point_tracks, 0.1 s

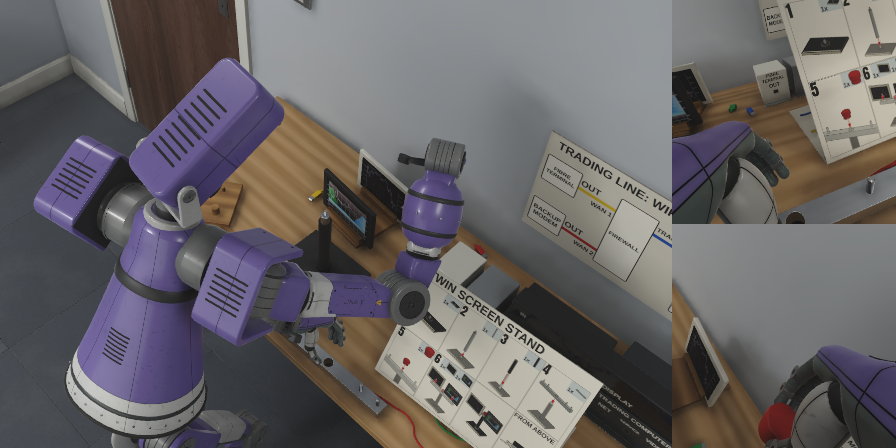R 228 -82 1663, -3 64 77, 35 -71 61, 30, tips 15 25 124, 23 71 125, 7 70 125, -10 43 56. L -17 282 1672, 24 80 55, -69 54 -48, 52, tips 15 -14 124, 21 -80 125, 4 -80 125, -12 -81 122. Base. Camera 2320, 3 -64 -77
0: (445.3, 147.3, 1.571)
1: (434.6, 193.9, 1.648)
2: (440.7, 178.4, 1.678)
3: (0.015, 0.025, 0.124)
4: (0.023, 0.071, 0.125)
5: (0.007, 0.070, 0.125)
6: (-0.010, 0.043, 0.056)
10: (313.4, 309.6, 1.606)
11: (315.9, 359.1, 1.654)
12: (338.3, 339.2, 1.689)
13: (0.015, -0.014, 0.124)
14: (0.021, -0.080, 0.125)
15: (0.004, -0.080, 0.125)
16: (-0.012, -0.081, 0.122)
base: (0.000, 0.000, 0.000)

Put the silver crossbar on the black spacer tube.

0: (445.3, 147.3, 1.571)
1: (435.5, 191.5, 1.652)
2: (439.7, 180.7, 1.674)
3: (0.017, 0.042, 0.119)
4: (0.022, 0.060, 0.123)
5: (0.007, 0.063, 0.122)
6: (-0.010, 0.044, 0.056)
10: (313.5, 315.1, 1.622)
11: (317.0, 363.1, 1.672)
12: (337.3, 345.0, 1.703)
13: (0.015, -0.017, 0.124)
14: (0.021, -0.077, 0.125)
15: (0.004, -0.079, 0.125)
16: (-0.012, -0.078, 0.122)
